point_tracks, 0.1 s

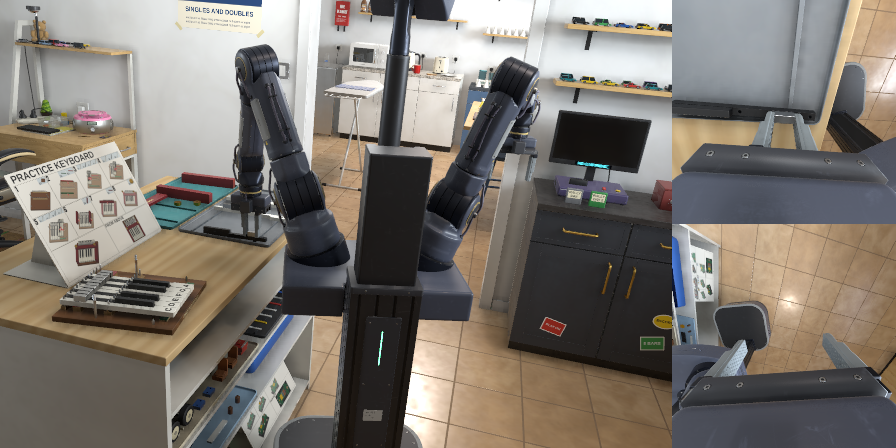R 519 -145 1724, -8 93 35, 100 5 8, 110. L -255 26 1736, -3 94 35, 96 12 -24, 27. Base. Camera 1544, 8 -93 -35
0: (515.2, 135.4, 1.682)
1: (486.7, 173.5, 1.719)
2: (528.7, 176.0, 1.730)
10: (249.8, 193.7, 1.694)
11: (257.9, 232.5, 1.730)
12: (243.4, 230.5, 1.742)
base: (0.000, 0.000, 0.000)

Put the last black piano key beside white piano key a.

0: (515.2, 135.4, 1.682)
1: (486.6, 173.5, 1.719)
2: (528.6, 176.0, 1.730)
10: (249.8, 189.7, 1.689)
11: (253.8, 228.1, 1.729)
12: (247.6, 227.2, 1.734)
